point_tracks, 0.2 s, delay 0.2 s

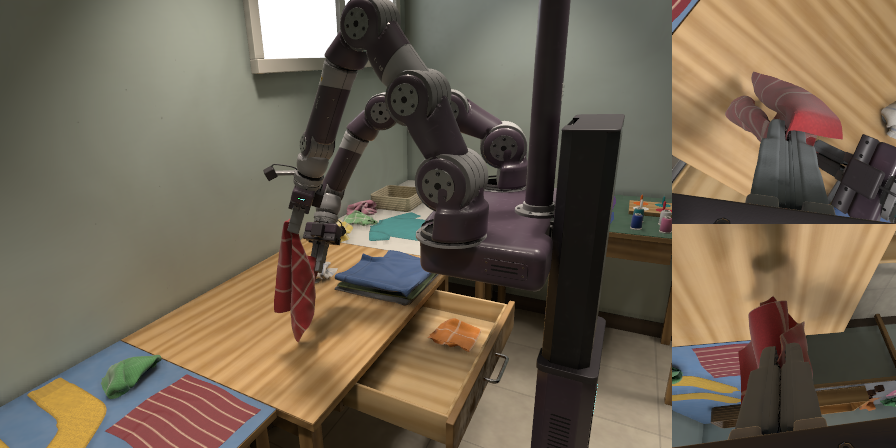R -54 119 1223, -17 95 -26, 92 6 -39, 6. L -102 6 1097, -27 81 52, 9 -52 85, 2. Base. Camera 1485, -7 -94 -32
0: (323.4, 224.9, 1.254)
1: (311.2, 266.1, 1.228)
2: (319.7, 267.1, 1.218)
10: (305.3, 183.9, 1.035)
11: (294.4, 223.2, 1.107)
12: (292.9, 228.0, 1.088)
base: (0.000, 0.000, 0.000)

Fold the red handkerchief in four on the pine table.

0: (324.5, 218.2, 1.246)
1: (315.6, 260.6, 1.236)
2: (322.1, 261.4, 1.228)
10: (299.6, 185.1, 1.044)
11: (291.7, 226.1, 1.112)
12: (292.0, 231.3, 1.090)
